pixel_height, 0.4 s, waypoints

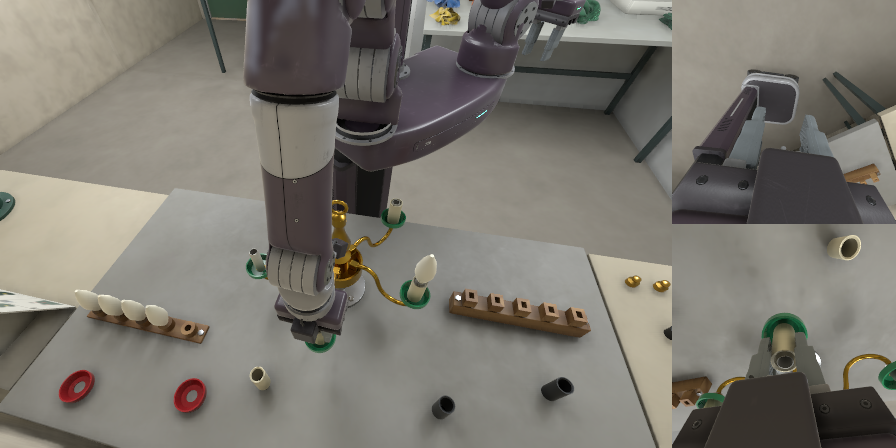R -43 515 204, 2 100 5, -97 0 26, 26. L 524 340 876, 0 100 0, 57 0 -82, 42. Base. Camera 670, -2 76 65, 100 3 0

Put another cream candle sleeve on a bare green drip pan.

R317328155500500500516 L536051330500500500500 B500500500
